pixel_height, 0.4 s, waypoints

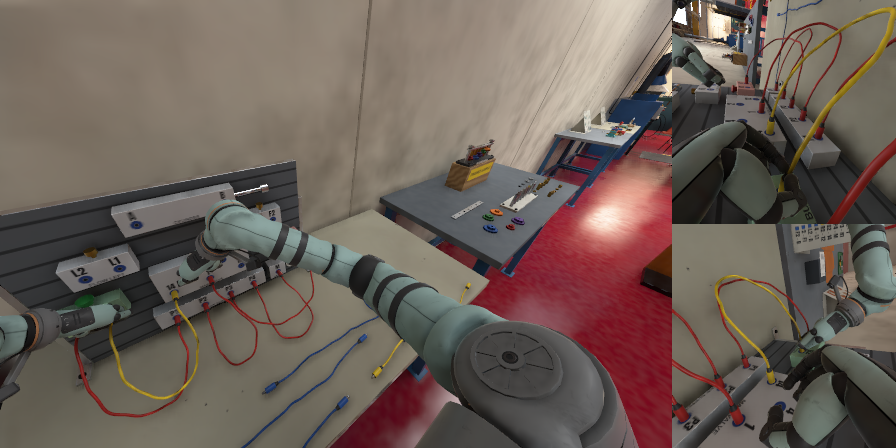R -288 405 364, -24 81 54, -78 17 -60, 12, tips 14 22 91, 14 57 92, 6 37 63. L -464 475 285, -32 82 47, -80 4 -60, 1, tips 17 -28 90, 16 -46 90, 5 -38 53. Base. Head -38 31. Camera 637, 3 57 82, 100 -5 0

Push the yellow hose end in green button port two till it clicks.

R203273231500500500501t500500500i500500500m500500500 L113318162499499500499t499494497i501504498m500501501 B500500500
